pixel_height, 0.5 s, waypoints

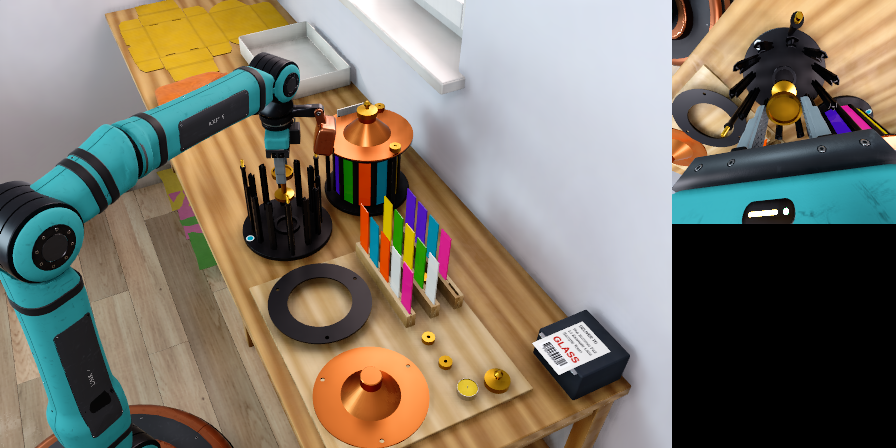R -139 893 1136, -1 100 0, -2 0 100, 46. Camera 1072, -2 68 73, 100 3 0

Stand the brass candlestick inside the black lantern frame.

R283196102500500500490
